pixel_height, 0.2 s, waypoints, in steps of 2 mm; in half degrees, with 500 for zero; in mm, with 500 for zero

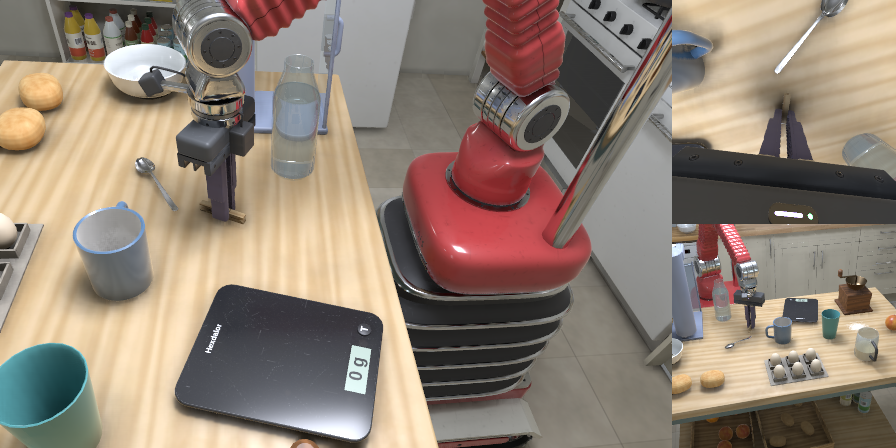R -113 525 560, 0 100 1, 33 -1 94, 9. Camera 1452, 8 69 72, 99 -11 0

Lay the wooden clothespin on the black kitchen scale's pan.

R223199472500500500491
